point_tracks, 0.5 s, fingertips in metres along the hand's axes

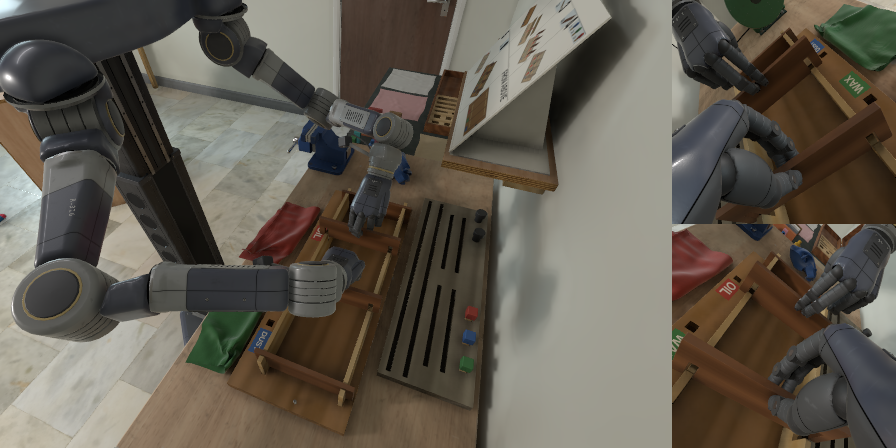R -3 125 686, 2 61 80, 35 -75 56, 3, tips 15 38 124, 25 56 125, 7 56 125, -10 43 56, -22 42 51. L 57 12 794, -5 72 69, 39 -62 68, 3, tips 17 -38 125, 24 -56 125, 9 -56 124, -10 -43 56, -22 -42 51. Base. Camera 720, 1 -68 -74
0: (332.0, 252.0, 0.591)
1: (331.6, 287.6, 0.680)
2: (335.5, 278.1, 0.693)
3 thumb: (0.015, 0.038, 0.124)
4 index: (0.025, 0.056, 0.125)
5 middle: (0.007, 0.056, 0.125)
6 ring: (-0.010, 0.043, 0.056)
7 little: (-0.022, 0.042, 0.051)
10: (364.1, 188.1, 0.711)
11: (360.2, 224.8, 0.802)
12: (356.9, 230.8, 0.786)
13 thumb: (0.017, -0.038, 0.125)
14 index: (0.024, -0.056, 0.125)
15 middle: (0.009, -0.056, 0.124)
16 ring: (-0.010, -0.043, 0.056)
17 little: (-0.022, -0.042, 0.051)
base: (0.000, 0.000, 0.000)

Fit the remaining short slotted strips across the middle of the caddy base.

0: (332.0, 255.5, 0.599)
1: (331.9, 289.5, 0.689)
2: (335.3, 281.4, 0.700)
3 thumb: (0.017, 0.063, 0.112)
4 index: (0.022, 0.044, 0.121)
5 middle: (0.005, 0.043, 0.118)
7 little: (-0.021, 0.041, 0.051)
10: (363.8, 191.7, 0.719)
11: (359.8, 228.1, 0.808)
12: (357.0, 233.3, 0.794)
13 thumb: (0.019, -0.067, 0.112)
14 index: (0.021, -0.045, 0.120)
15 middle: (0.005, -0.040, 0.116)
17 little: (-0.021, -0.041, 0.051)
